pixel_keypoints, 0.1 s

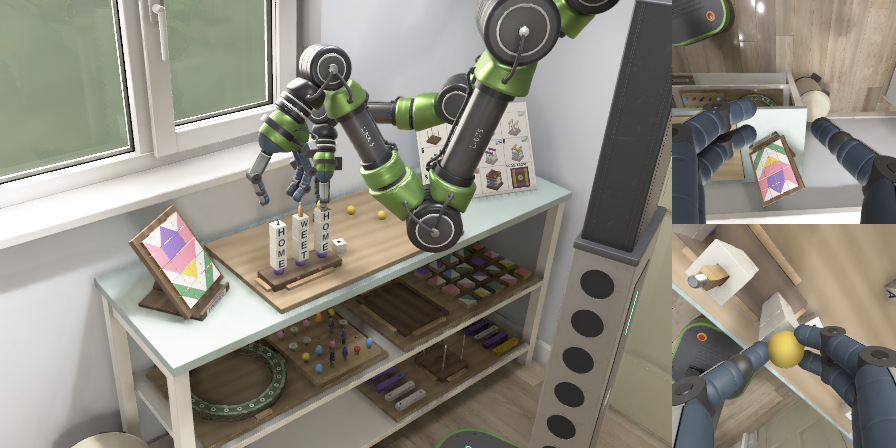R -35 -56 1854, -3 82 58, -6 -58 81, 18, tips 0 -18 144, 12 16 145, -12 17 146. L -99 -54 1258, -10 87 49, -83 20 -53, 43, tips 0 30 146, 12 -30 146, -12 -29 146. Base. Camera 1075, 3 -87 -49

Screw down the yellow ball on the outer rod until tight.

R485406500483470503488464495t500520491i500485494m500483494 L448359500427458499459449501t500500500i500500500m500501500 B500500500
